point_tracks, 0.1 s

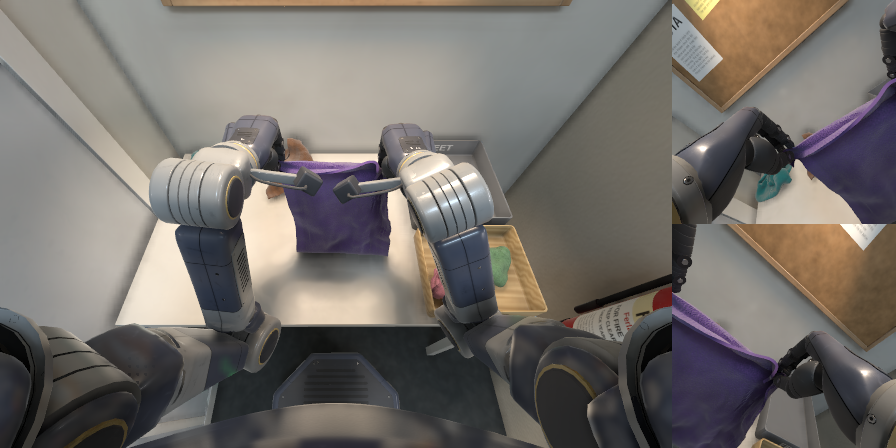R 92 -109 502, -2 12 99, -4 -99 12, 3, tips 15 36 125, 21 54 127, 5 55 125, -13 47 121, -27 49 110. L -107 -117 490, 3 12 99, -5 99 -12, 0, tips 15 -37 125, 22 -52 126, 4 -52 126, -13 -47 122, -27 -49 110. Base. Head 0 58. Camera 1508, 0 -53 -85
0: (401.9, 135.4, 0.383)
1: (385.2, 170.0, 0.501)
2: (384.4, 157.8, 0.503)
3: (0.015, 0.036, 0.125)
4: (0.021, 0.054, 0.127)
5: (0.005, 0.055, 0.125)
6: (-0.013, 0.047, 0.121)
7: (-0.027, 0.049, 0.110)
10: (253.5, 126.5, 0.371)
11: (274.9, 163.3, 0.489)
12: (275.8, 152.5, 0.491)
13: (0.015, -0.037, 0.125)
14: (0.022, -0.052, 0.126)
15: (0.004, -0.052, 0.126)
16: (-0.013, -0.047, 0.122)
17: (-0.027, -0.049, 0.110)
base: (0.000, 0.000, 0.000)
head: (-0.001, 1.012)

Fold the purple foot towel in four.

0: (399.5, 136.4, 0.397)
1: (383.8, 168.9, 0.515)
2: (383.2, 158.7, 0.517)
3: (0.017, 0.056, 0.118)
4: (0.020, 0.040, 0.121)
5: (0.005, 0.051, 0.123)
7: (-0.027, 0.050, 0.110)
10: (256.1, 128.0, 0.386)
11: (276.2, 163.3, 0.504)
12: (277.0, 152.9, 0.506)
13: (0.017, -0.056, 0.117)
14: (0.020, -0.038, 0.120)
15: (0.005, -0.046, 0.122)
17: (-0.028, -0.049, 0.110)
